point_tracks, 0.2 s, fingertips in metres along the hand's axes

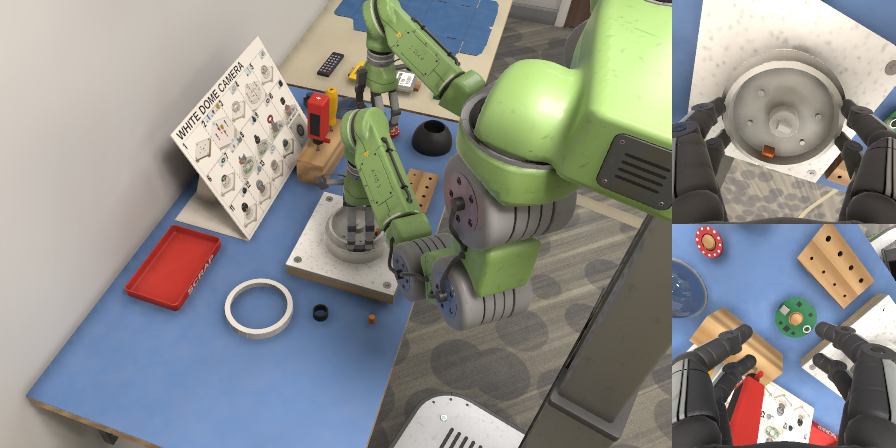R 93 -249 1424, -2 69 72, 40 67 -63, 61, tips 18 -38 147, 18 39 147, -18 39 147, -18 -39 147. L 46 -2 1321, -3 69 72, -5 -73 69, 108, tips 19 62 147, 18 -63 147, -18 -63 147, -18 62 147. Base. Camera 1042, 2 -69 -72
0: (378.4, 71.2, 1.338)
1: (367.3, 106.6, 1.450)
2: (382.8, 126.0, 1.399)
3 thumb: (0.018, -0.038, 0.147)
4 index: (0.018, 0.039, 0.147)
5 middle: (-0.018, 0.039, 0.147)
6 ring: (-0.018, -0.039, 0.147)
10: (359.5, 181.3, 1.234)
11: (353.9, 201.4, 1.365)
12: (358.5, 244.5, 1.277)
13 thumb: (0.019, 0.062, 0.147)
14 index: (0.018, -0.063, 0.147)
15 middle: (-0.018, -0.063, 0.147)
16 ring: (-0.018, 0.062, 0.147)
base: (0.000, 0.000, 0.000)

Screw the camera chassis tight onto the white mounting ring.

0: (378.2, 75.5, 1.348)
1: (368.3, 113.1, 1.452)
2: (381.6, 126.7, 1.416)
3 thumb: (0.018, -0.026, 0.147)
4 index: (0.018, 0.027, 0.147)
5 middle: (-0.018, 0.027, 0.147)
6 ring: (-0.018, -0.027, 0.147)
10: (359.7, 181.8, 1.234)
11: (355.2, 202.1, 1.364)
12: (357.3, 244.7, 1.277)
13 thumb: (0.019, 0.063, 0.147)
14 index: (0.018, -0.064, 0.147)
15 middle: (-0.018, -0.064, 0.147)
16 ring: (-0.018, 0.063, 0.147)
